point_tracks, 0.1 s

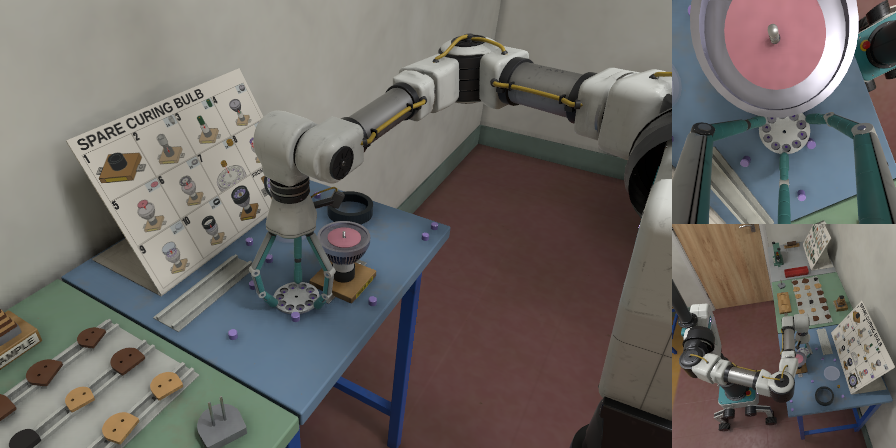R -70 120 924, 0 82 57, -3 57 -82, 69, tips 0 -38 199, 38 22 200, -35 21 199. Base. Camera 644, 0 -82 -57
0: (291.8, 236.6, 0.855)
1: (297.2, 275.2, 0.961)
2: (292.4, 310.0, 0.888)
3: (0.000, -0.038, 0.199)
4: (0.038, 0.022, 0.200)
5: (-0.035, 0.021, 0.199)
base: (0.000, 0.000, 0.000)

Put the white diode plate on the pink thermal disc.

0: (291.8, 237.8, 0.856)
1: (296.8, 279.7, 0.954)
2: (293.0, 307.6, 0.895)
3: (0.000, -0.030, 0.198)
4: (0.029, 0.016, 0.198)
5: (-0.026, 0.015, 0.198)
